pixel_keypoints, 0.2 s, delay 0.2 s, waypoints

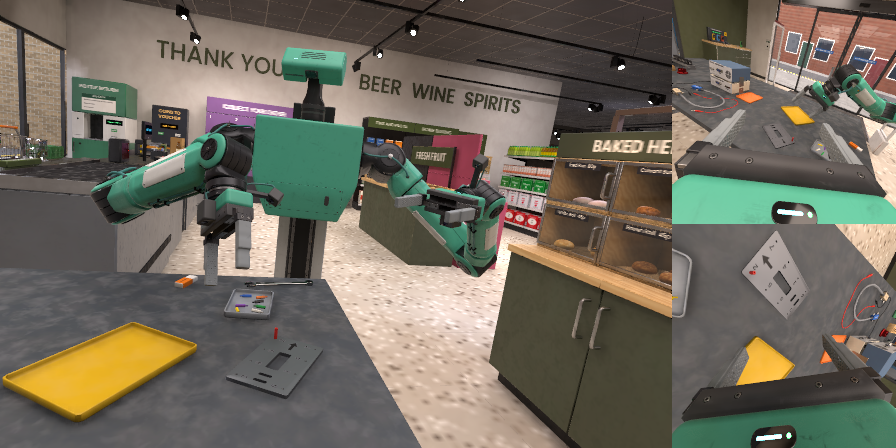R -178 75 629, 9 93 -35, 62 -32 -71, 110. L 168 -28 740, -78 12 -62, -63 -26 74, 110. Camera 343, 11 -98 -18

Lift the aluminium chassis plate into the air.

R444513434400618427468631477 L623468500561465500615489500
